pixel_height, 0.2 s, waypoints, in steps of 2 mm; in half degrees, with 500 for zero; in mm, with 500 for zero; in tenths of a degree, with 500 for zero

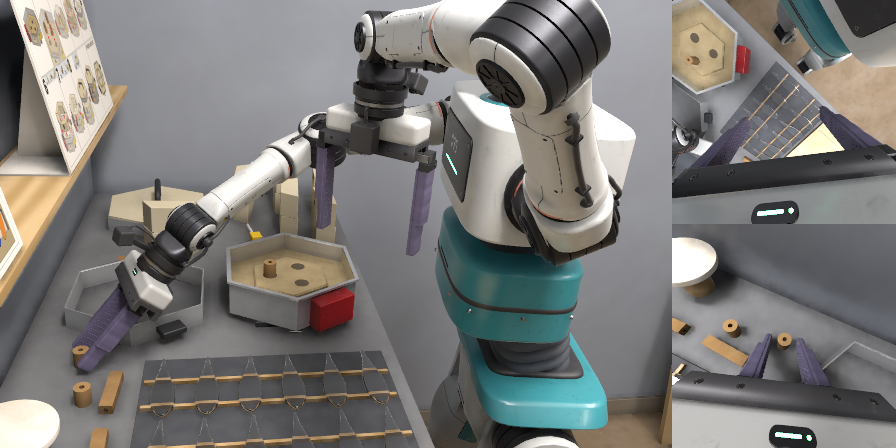R -354 612 835, -59 75 -30, -46 -1 89, 44. L 68 356 797, 0 100 0, 87 0 -50, 128. Base. Camera 1493, 3 40 92, 100 -7 0

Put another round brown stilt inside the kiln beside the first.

R085352440500500500460 B500500500
